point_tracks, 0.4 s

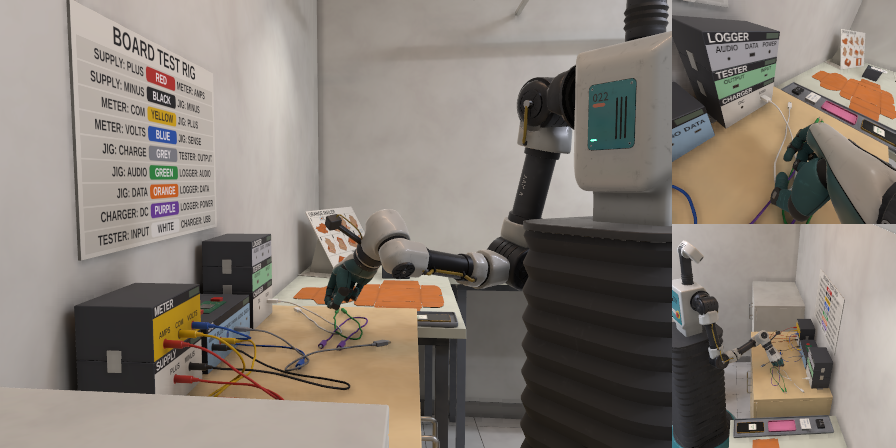R -17 177 1183, -42 91 0, -18 -8 98, 7, tips 17 31 107, 18 63 108, 6 43 74, -10 41 66, -22 39 59. Base. Camera 1198, -1 -100 -8
0: (351.3, 255.7, 1.183)
1: (328.2, 309.1, 1.170)
2: (326.0, 306.1, 1.196)
3: (0.017, 0.031, 0.107)
4: (0.018, 0.063, 0.108)
5: (0.006, 0.043, 0.074)
6: (-0.010, 0.041, 0.066)
7: (-0.022, 0.039, 0.059)
base: (0.000, 0.000, 0.000)

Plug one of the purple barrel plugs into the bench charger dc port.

0: (353.3, 255.6, 1.179)
1: (337.1, 311.3, 1.147)
2: (329.4, 308.8, 1.169)
7: (-0.021, 0.039, 0.059)
